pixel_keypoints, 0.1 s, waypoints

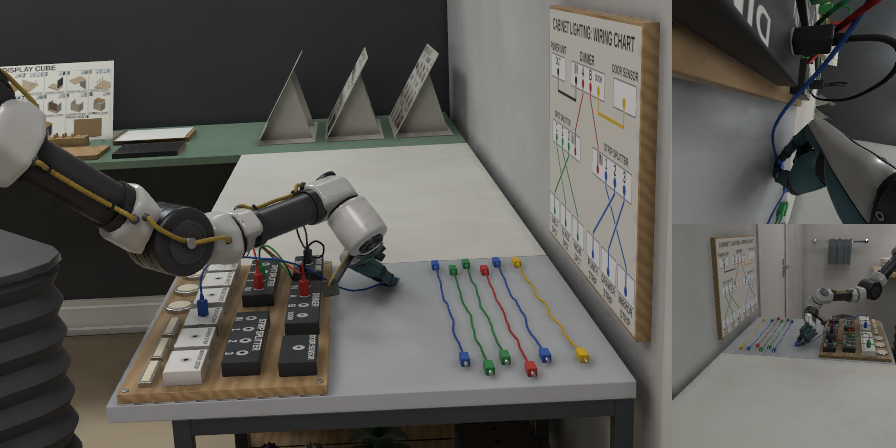R 86 96 1703, 63 50 60, -61 -17 78, 1, tips 15 34 124, 16 57 126, 6 43 71, -10 40 63, -21 39 57. Base. Camera 1363, -6 -97 -25

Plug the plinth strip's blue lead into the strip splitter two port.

R498491487546545486537541489t501511497i501489496m500500497r500500497l501500498 B500500500
